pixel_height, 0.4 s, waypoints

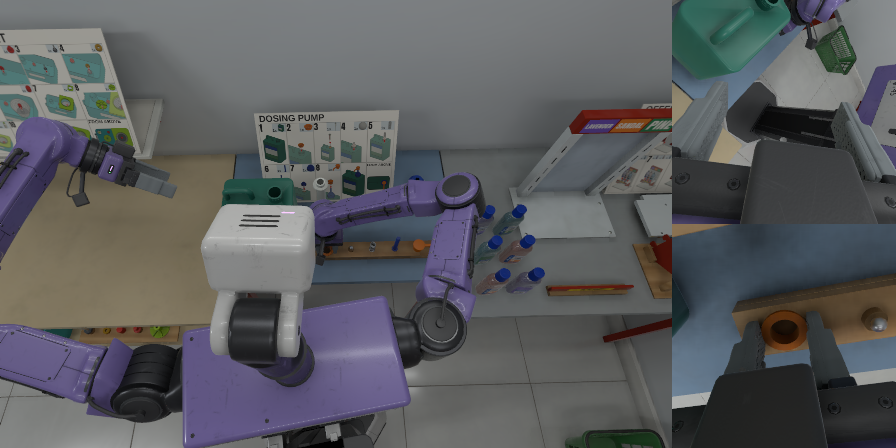R -31 1060 435, 0 100 1, 100 0 3, 39. L -369 686 433, 74 67 -1, 49 -55 -68, 94. Base. Camera 1096, 0 90 44, 100 0 0

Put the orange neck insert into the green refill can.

R325242074500500500490 L165182410 B500500500
